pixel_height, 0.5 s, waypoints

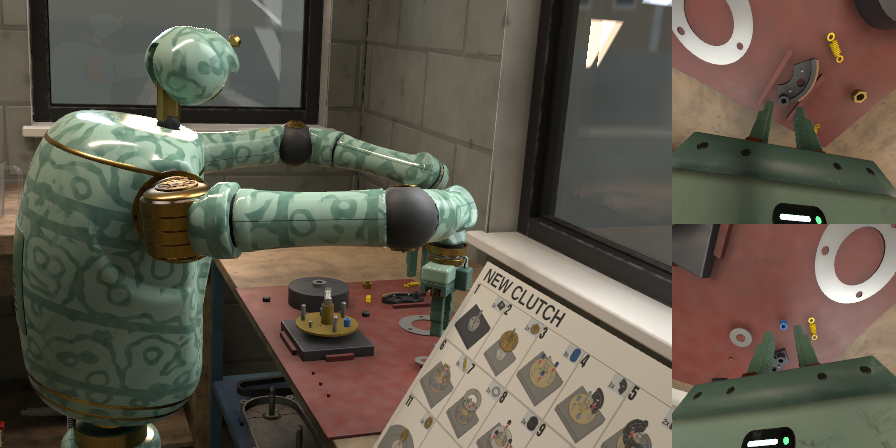R 210 516 1369, -1 100 0, 46 1 89, 28. L 196 503 1637, 0 100 0, -62 0 78, 29. Base. Camera 571, 1 24 97, 100 -5 0

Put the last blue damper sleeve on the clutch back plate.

R437343021501499499500 L417272068 B500500500
